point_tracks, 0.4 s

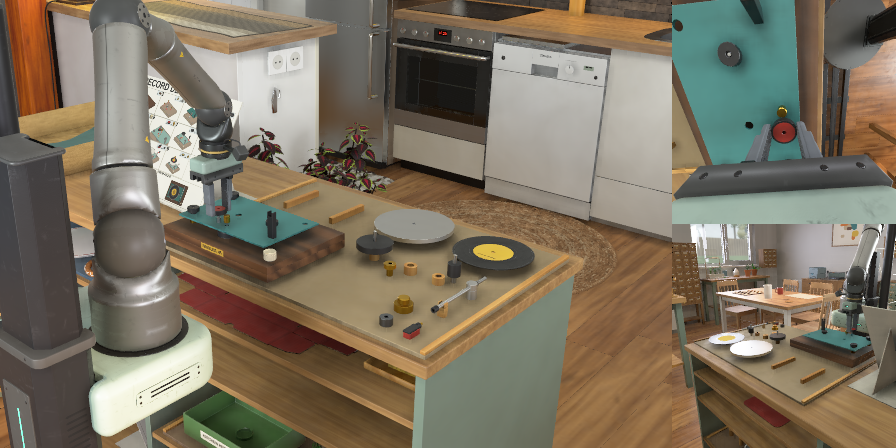R -255 -36 1850, -1 92 38, -66 28 -70, 35. Base. Camera 784, 1 -92 -38
0: (215.1, 153.7, 1.804)
1: (227.1, 203.1, 1.869)
2: (208.0, 210.0, 1.831)
base: (0.000, 0.000, 0.000)

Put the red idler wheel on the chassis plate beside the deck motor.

0: (215.3, 159.3, 1.809)
1: (226.5, 208.6, 1.872)
2: (209.1, 215.0, 1.837)
